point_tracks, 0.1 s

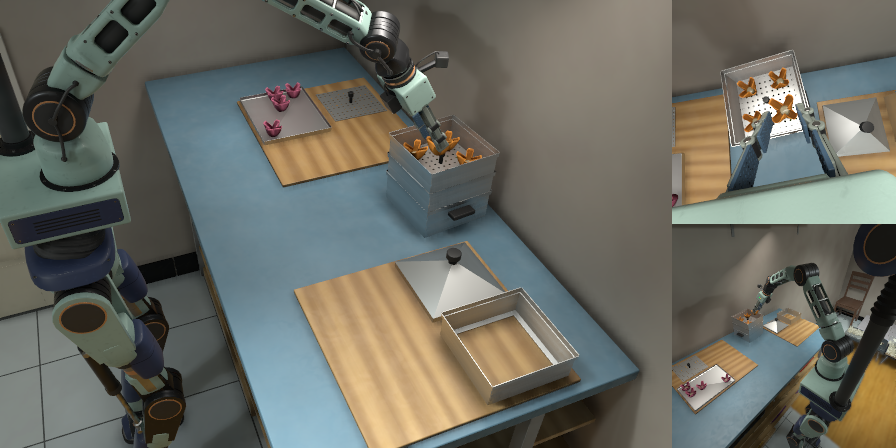R 200 -184 1338, 44 51 74, 46 58 -68, 43. Base. Camera 1822, 0 -76 -65
0: (411.1, 96.2, 1.250)
1: (423.1, 127.1, 1.359)
2: (440.0, 141.7, 1.317)
base: (0.000, 0.000, 0.000)

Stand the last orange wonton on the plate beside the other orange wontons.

0: (411.2, 99.0, 1.252)
1: (423.5, 129.5, 1.361)
2: (439.6, 143.7, 1.321)
